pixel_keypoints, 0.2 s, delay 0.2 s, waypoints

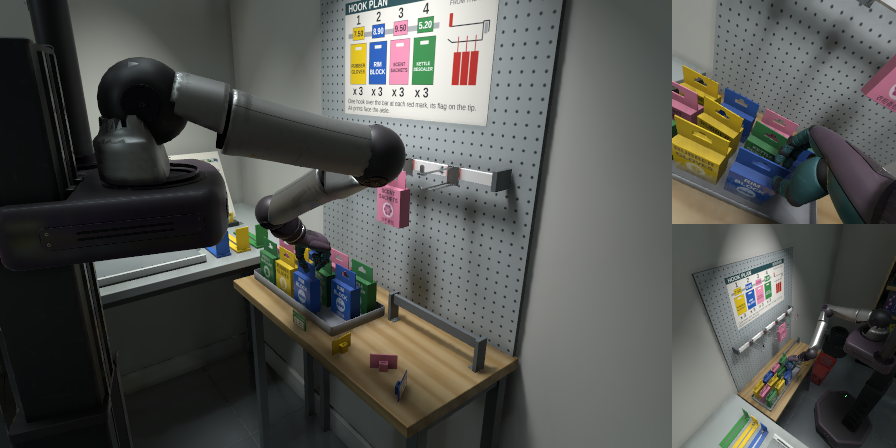R -64 112 1163, -3 85 52, 83 -27 49, 15, tips 15 31 124, 24 62 125, 7 62 125, -10 40 66, -22 39 60. Base. Camera 606, 0 -95 -31

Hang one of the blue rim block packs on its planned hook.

R475504500470564502480559498t500504500i500495500m500495500r500500498l500500500
